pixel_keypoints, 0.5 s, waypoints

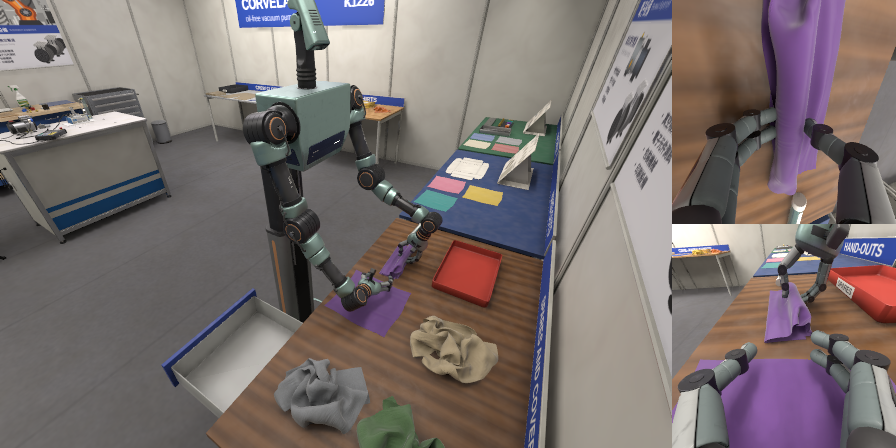R 186 221 1247, 52 -18 83, 84 29 -46, 59, tips 0 -39 146, 12 37 147, -12 38 147. L 323 153 1378, -29 68 67, -79 -56 24, 26, tips 0 28 146, 12 -15 147, -12 -15 147. Base. Camera 1716, -2 -84 -55

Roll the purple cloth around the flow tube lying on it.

R529592503532571505551583501t500500500i500500500m500500500 L579524505563544505568551508t500484495i500512495m500512495 B500500500
